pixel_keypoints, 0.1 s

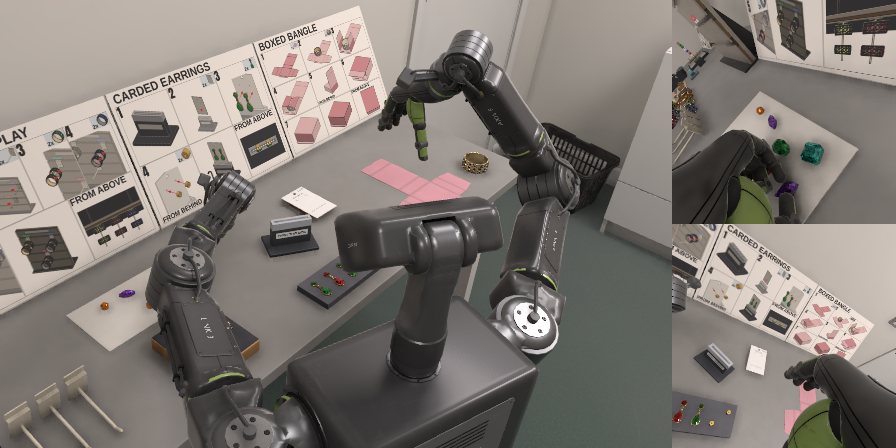R 121 -153 1270, -8 80 59, -53 -53 66, 96, tips 15 -12 123, 21 106 124, 4 106 125, -13 107 122, -28 104 102. L -299 117 1387, -7 80 60, 85 -26 45, 4, tips 18 -33 107, 18 -61 108, 6 -43 74, -10 -41 66, -22 -39 59. Base. Camera 1790, 8 -80 -59

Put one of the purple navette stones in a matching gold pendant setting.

R575280500585394500547351500 L343516500352585500343590501t500499500i500505500m500500499r500500500l500500500 B500500500
